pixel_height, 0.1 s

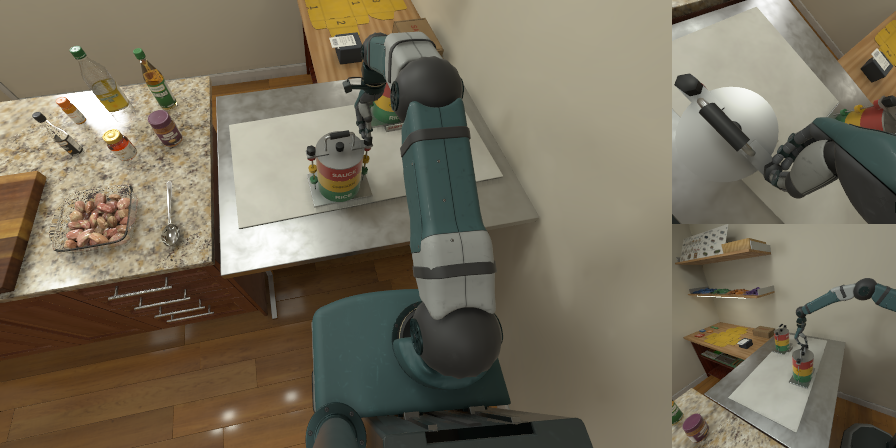R 94 695 667, 18 80 -57, -24 60 76, 9, tips 16 37 123, 23 60 125, 6 63 125. Base. Head -4 62. Camera 934, 0 89 47, 100 0 0

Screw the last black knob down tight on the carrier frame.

R368134238500559500498t500500500i500498499m500497499 B500500500
